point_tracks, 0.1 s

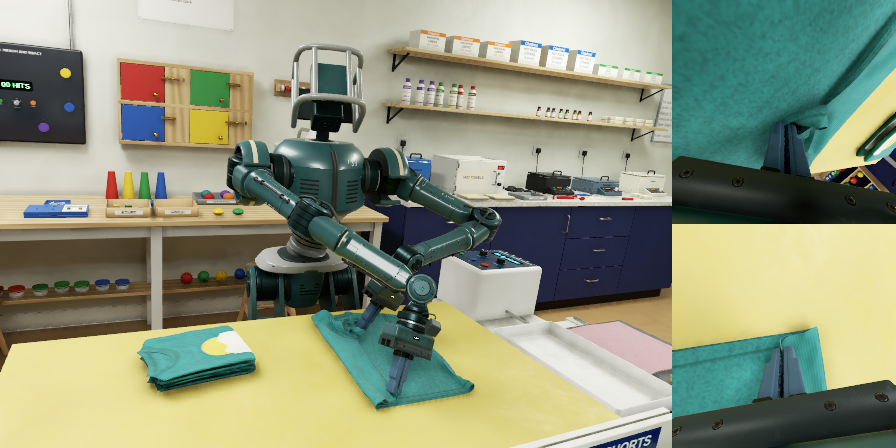R 120 334 989, -30 92 -24, -78 -38 -49, 3. L 70 263 1261, -56 83 5, -59 -37 -72, 3. Base. Camera 1368, 8 -97 -23
0: (409.3, 329.2, 1.018)
1: (397.7, 387.7, 0.995)
2: (389.7, 385.3, 0.984)
10: (388.0, 286.2, 1.256)
11: (359.4, 323.0, 1.253)
12: (364.2, 324.9, 1.269)
base: (0.000, 0.000, 0.000)

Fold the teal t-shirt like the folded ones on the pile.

0: (410.8, 328.7, 1.020)
1: (399.5, 387.1, 0.996)
2: (392.4, 385.1, 0.987)
10: (391.8, 286.1, 1.261)
11: (362.6, 322.2, 1.258)
12: (367.1, 324.3, 1.272)
